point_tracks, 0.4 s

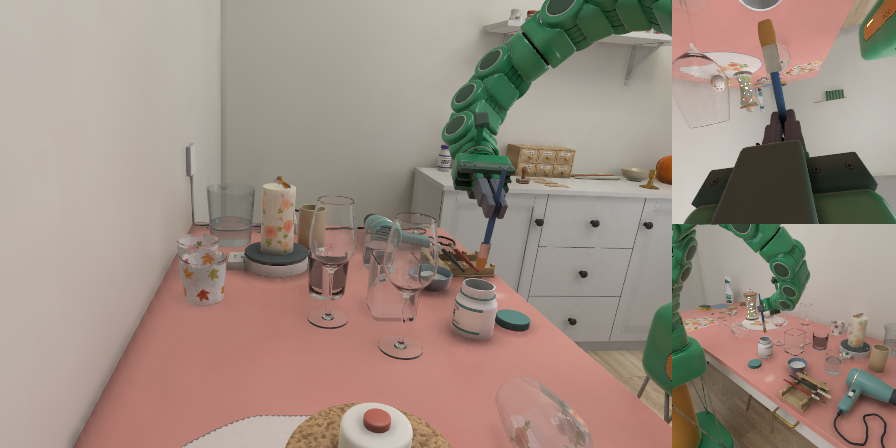R 258 -27 769, -2 66 -75, 100 6 3, 9. Camera 413, 7 -96 -28
0: (478.2, 164.8, 0.860)
1: (485.0, 206.0, 0.769)
2: (502.6, 207.1, 0.770)

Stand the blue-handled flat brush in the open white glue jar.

0: (477.1, 169.5, 0.863)
1: (486.2, 211.6, 0.772)
2: (498.4, 212.3, 0.773)
